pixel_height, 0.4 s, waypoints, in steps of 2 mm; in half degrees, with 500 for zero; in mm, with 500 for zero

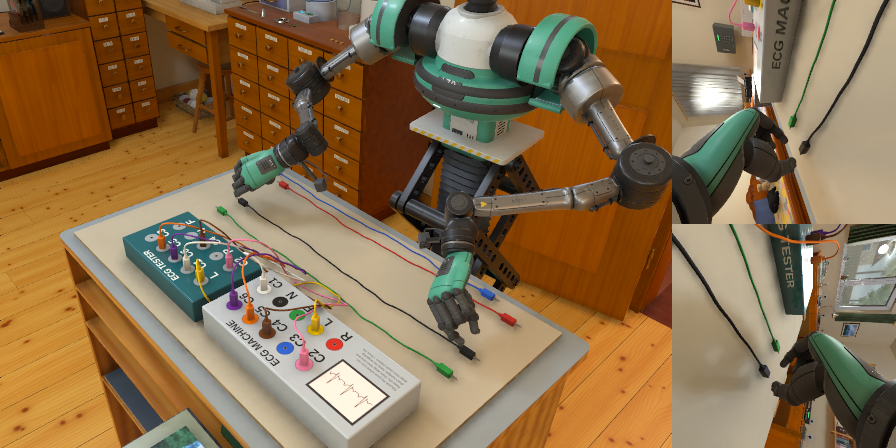R -206 739 1261, -46 72 52, -75 0 -66, 14, tips 15 26 125, 15 67 125, 7 43 74, -10 40 66, -22 39 60. L 239 738 778, 46 73 -51, 74 1 67, 14, tips 15 -26 124, 15 -67 126, 7 -44 74, -10 -40 66, -22 -39 60. Camera 1613, 1 55 83, 100 -2 0

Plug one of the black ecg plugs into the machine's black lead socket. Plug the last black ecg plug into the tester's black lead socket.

R244200422500500500501t500500500i500500500m500500499l500500499 L463344423500499500499t500500500i500500500m500500500r500500500
